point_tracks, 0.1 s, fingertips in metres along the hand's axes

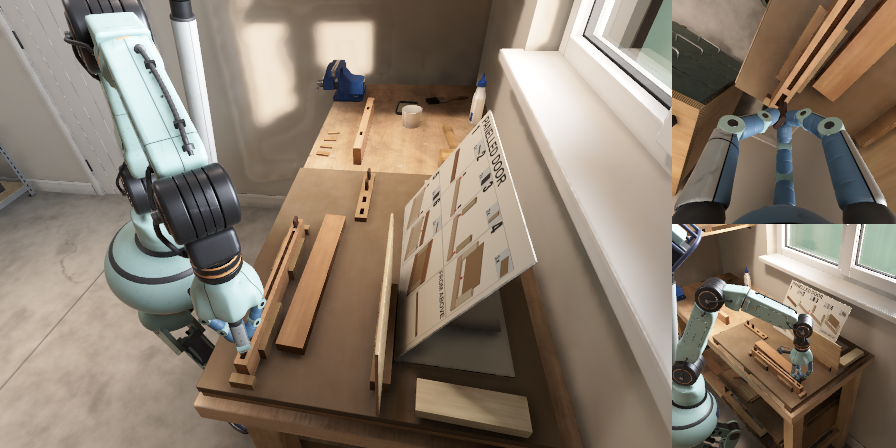R -143 170 562, 2 77 64, 99 7 -12, 5, tips 0 -14 147, 8 5 146, -7 5 145. Base. Camera 628, -5 -76 -65
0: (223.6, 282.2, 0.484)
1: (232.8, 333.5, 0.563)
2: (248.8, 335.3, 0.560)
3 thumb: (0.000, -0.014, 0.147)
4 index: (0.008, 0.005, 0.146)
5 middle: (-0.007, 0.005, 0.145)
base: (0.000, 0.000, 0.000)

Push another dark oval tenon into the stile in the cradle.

0: (223.4, 284.0, 0.487)
1: (234.5, 334.4, 0.566)
2: (247.1, 335.4, 0.565)
3 thumb: (0.000, -0.002, 0.141)
4 index: (0.006, -0.002, 0.143)
5 middle: (-0.008, -0.001, 0.144)
